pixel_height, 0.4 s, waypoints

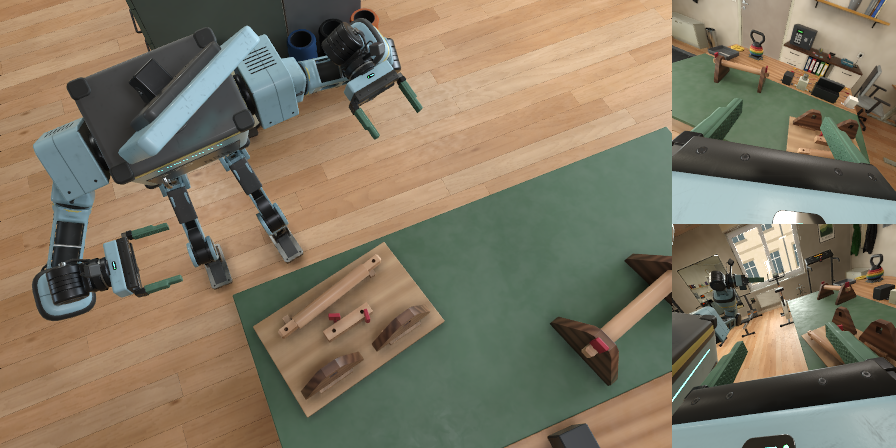R -390 1006 383, 94 7 34, 34 8 -94, 110. L 97 949 669, 56 29 -78, -81 -3 -59, 110. Base. Camera 1331, -3 91 40, 100 4 0

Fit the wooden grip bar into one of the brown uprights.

R168252325 L395118382500500500500 B524568521
